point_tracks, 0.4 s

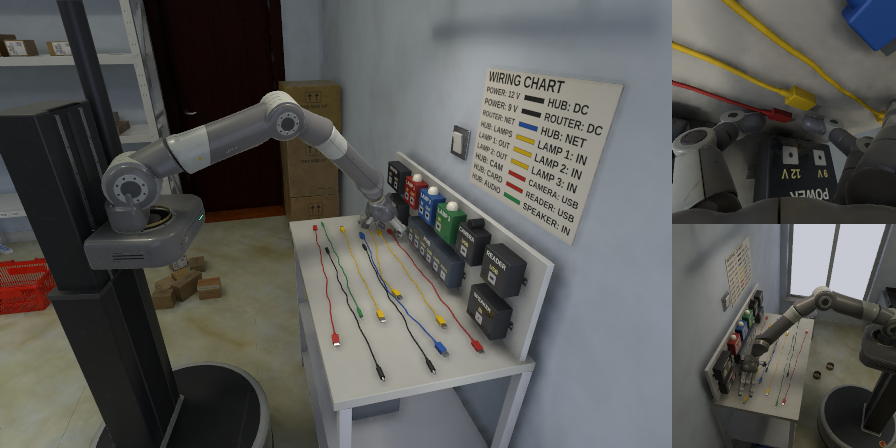R 206 24 1422, 35 60 72, -67 -37 64, 44, tips 0 -35 157, 30 126 155, 0 33 160, -30 121 160. Camera 671, -1 -89 -45
0: (380.5, 209.7, 1.336)
1: (395.1, 232.5, 1.401)
2: (382.3, 226.1, 1.443)
3: (0.000, -0.035, 0.157)
4: (0.030, 0.126, 0.155)
5: (0.000, 0.033, 0.160)
6: (-0.030, 0.121, 0.160)

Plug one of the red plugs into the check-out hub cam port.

0: (380.0, 211.1, 1.338)
1: (393.6, 233.4, 1.407)
2: (382.9, 228.0, 1.441)
3: (0.000, -0.029, 0.158)
4: (0.030, 0.124, 0.157)
5: (0.000, 0.028, 0.160)
6: (-0.030, 0.125, 0.157)
